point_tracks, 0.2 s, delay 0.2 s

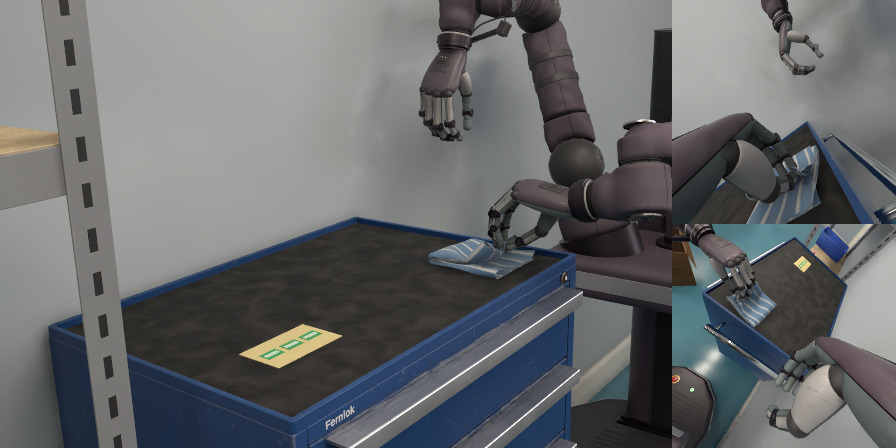R 240 -181 1597, 26 83 50, -59 55 -60, 26, tips 15 21 140, 21 62 140, 4 63 140, -13 63 136, -27 66 121. L 279 26 1364, -44 67 59, 63 70 -33, 0, tips 14 -34 140, 21 -48 142, 3 -44 141, -13 -42 136, -27 -45 120. Camera 1301, -4 -96 -26
0: (448.3, 70.7, 1.537)
1: (466.4, 122.6, 1.611)
2: (454.4, 134.2, 1.583)
3: (0.015, 0.021, 0.140)
4: (0.021, 0.062, 0.140)
5: (0.004, 0.063, 0.140)
6: (-0.013, 0.063, 0.136)
7: (-0.027, 0.066, 0.121)
10: (549.9, 187.2, 1.293)
11: (510.5, 243.1, 1.361)
12: (501.9, 234.4, 1.367)
13: (0.014, -0.034, 0.140)
14: (0.021, -0.048, 0.142)
15: (0.003, -0.044, 0.141)
16: (-0.013, -0.042, 0.136)
17: (-0.027, -0.045, 0.120)

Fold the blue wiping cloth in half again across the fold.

0: (448.3, 70.7, 1.537)
1: (466.5, 122.6, 1.611)
2: (454.4, 134.3, 1.583)
4: (0.021, 0.063, 0.140)
5: (0.004, 0.063, 0.141)
10: (552.8, 187.7, 1.288)
11: (513.0, 243.7, 1.356)
12: (504.4, 235.0, 1.362)
13: (0.016, -0.047, 0.136)
14: (0.020, -0.041, 0.138)
15: (0.004, -0.041, 0.139)
16: (-0.013, -0.043, 0.136)
